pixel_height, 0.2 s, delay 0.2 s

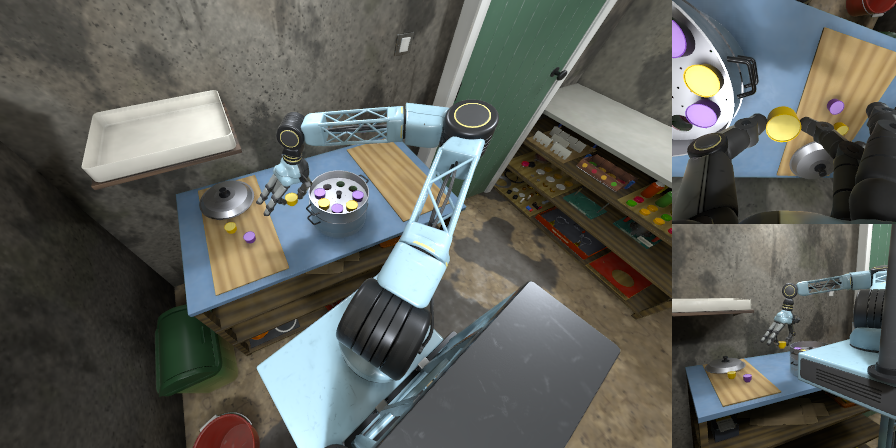R -166 717 669, -15 99 -2, -82 -14 -56, 42, tips 0 -35 176, 30 111 167, 0 31 178, -30 112 168. Camera 926, 0 80 61, 100 0 0

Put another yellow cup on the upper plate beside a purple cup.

R312182209501519499485t500503499i500501499m500497499r500505496
